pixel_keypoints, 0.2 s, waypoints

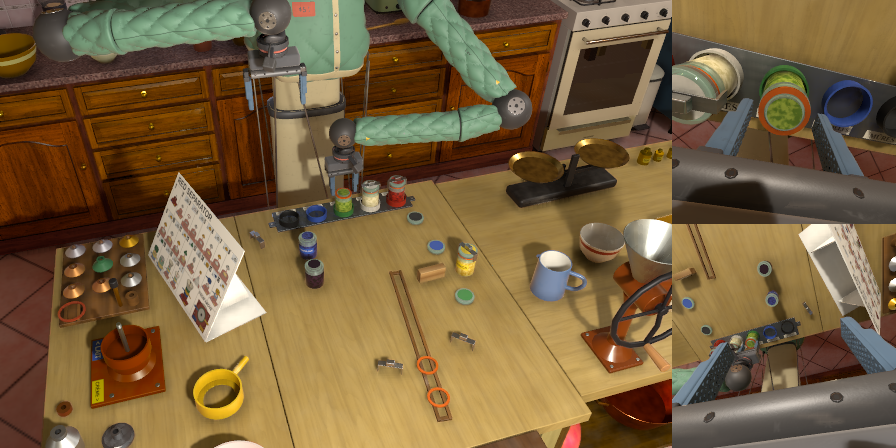R -137 -286 1446, 0 76 65, -98 14 -16, 110. L 24 -111 1986, 1 76 65, -96 18 -21, 62. Base. Camera 1297, 0 -76 -65

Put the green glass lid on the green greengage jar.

R437243500468311500413320500 L507398499 B500500500
